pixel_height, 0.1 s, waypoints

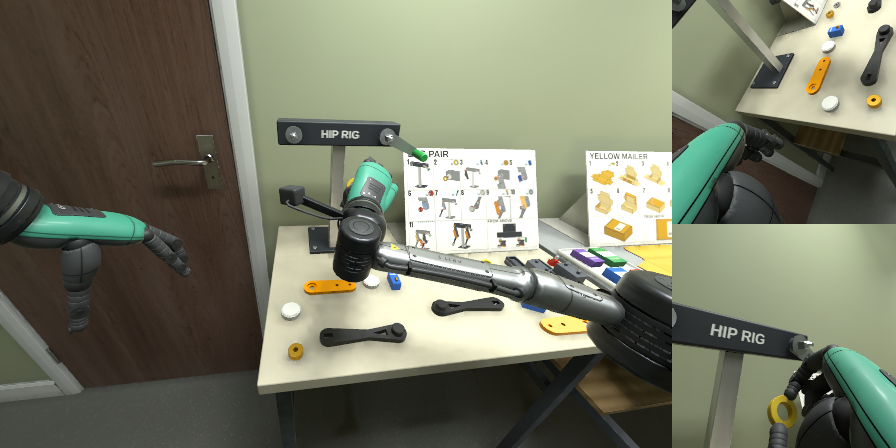R 45 171 465, -11 45 89, 47 -76 45, 14, tips 18 26 107, 17 65 109, 6 45 63, -10 42 56, -22 42 51. L -251 244 237, 0 100 0, -54 0 -84, 96, tips 15 12 123, 21 -106 124, 4 -106 125, -13 -107 122, -28 -104 102. Base. Camera 402, 2 49 87, 100 -4 0

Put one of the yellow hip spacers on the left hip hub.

R328168267522496494486t501511495i502487493m500500500r500500500l501499500 L135291158500500500500 B500500500
